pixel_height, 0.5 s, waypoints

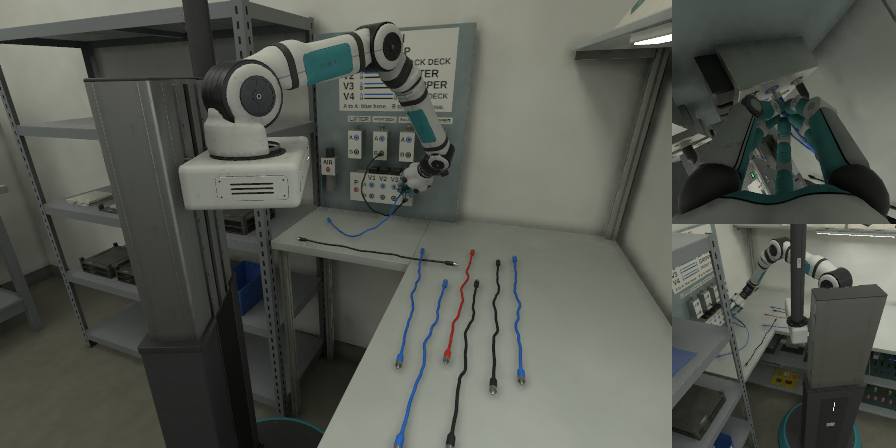R 244 388 1295, -28 63 72, -65 43 -63, 11, tips 0 -13 147, 12 -4 147, 8 11 147, -8 11 147, -12 -4 147. Base. Camera 530, -1 37 93, 100 2 0

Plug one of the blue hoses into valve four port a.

R404188145528527488489t500499500i500500500m487495493r513495494l500500500 B500500500
